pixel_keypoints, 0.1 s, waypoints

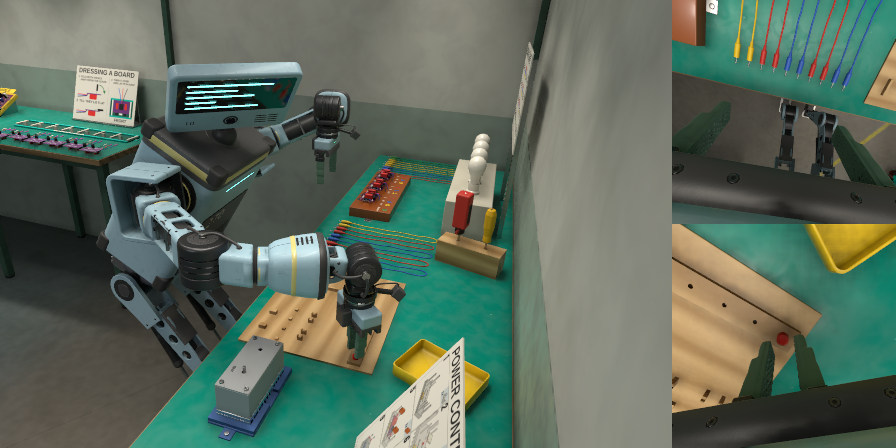R 43 267 1053, -4 90 43, 44 40 -80, 23. L -29 -158 1534, -3 90 43, -30 40 -86, 110. Base. Camera 732, 4 -90 -43

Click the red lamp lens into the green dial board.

R522619505514678505523695505 L491368500483434500496414500 B500500500
